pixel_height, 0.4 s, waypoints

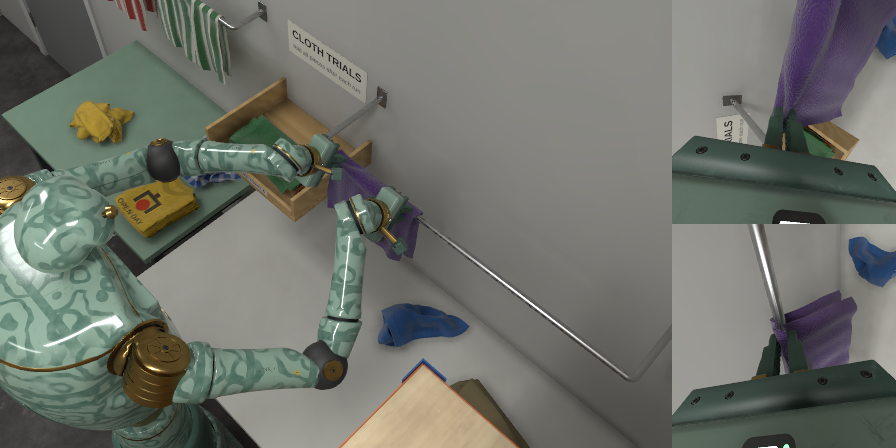R 163 1189 880, 55 64 54, -45 77 -46, 12. L 20 1189 1025, 55 64 54, -46 77 -45, 6. Base. Camera 1776, 1 81 58, 100 -1 0

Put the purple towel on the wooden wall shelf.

R403211589500500500498 L338160589500500500501 B500500500
